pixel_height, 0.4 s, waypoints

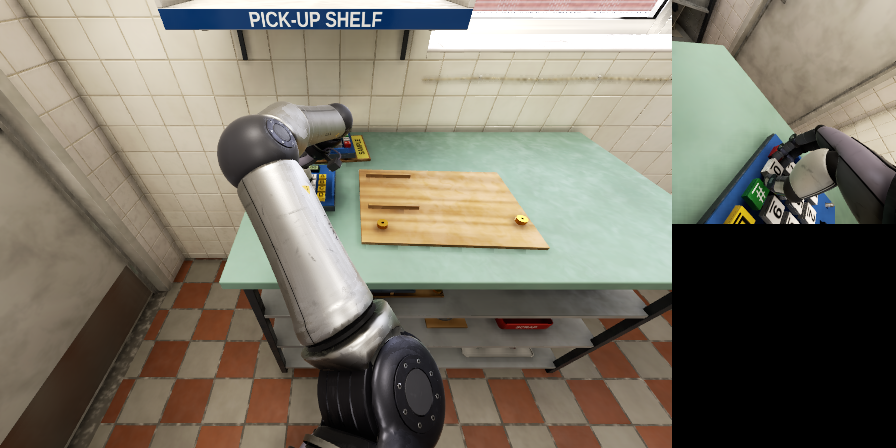R -97 409 531, 0 100 0, -100 0 1, 16, tips 12 24 104, 20 52 105, 5 52 105, -9 36 47. Base. Head -67 45. Camera 458, 0 70 71, 100 0 0

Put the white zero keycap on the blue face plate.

R297190052500500500485t501510498i499495499m499495498r500500500
